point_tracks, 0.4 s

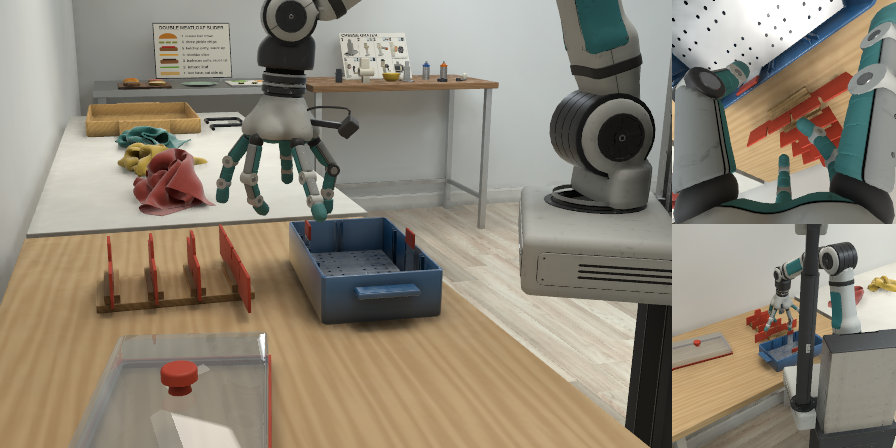R -83 -30 1101, -8 97 25, -97 -2 -26, 104, tips 0 -71 147, 111 -36 131, 15 20 146, -49 68 148, -111 -36 130. Base. Camera 1262, 0 -97 -26
0: (281.0, 115.3, 1.071)
1: (318.6, 202.6, 1.117)
2: (230.7, 200.5, 1.085)
3: (0.000, -0.071, 0.147)
4: (0.111, -0.036, 0.131)
5: (0.015, 0.020, 0.146)
6: (-0.049, 0.068, 0.148)
7: (-0.111, -0.036, 0.130)
base: (0.000, 0.000, 0.000)

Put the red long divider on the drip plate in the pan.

0: (253.8, 118.0, 1.078)
1: (284.6, 204.9, 1.120)
2: (210.7, 202.8, 1.091)
3: (0.000, -0.056, 0.147)
4: (0.113, -0.037, 0.129)
5: (0.014, 0.018, 0.146)
6: (-0.040, 0.056, 0.147)
7: (-0.113, -0.037, 0.128)
